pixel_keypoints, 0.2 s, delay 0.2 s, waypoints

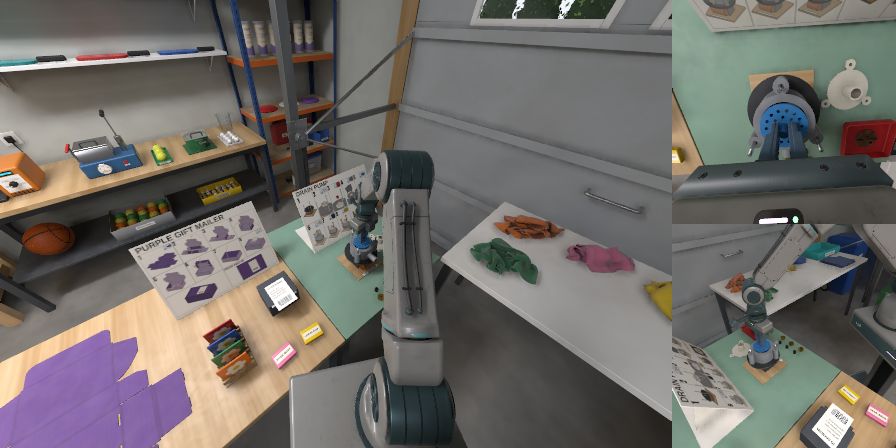R 109 61 927, 0 74 67, 78 -43 46, 12. Base. Camera 822, 0 -73 -68

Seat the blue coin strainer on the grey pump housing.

R527489502523523505527520499 B500500500
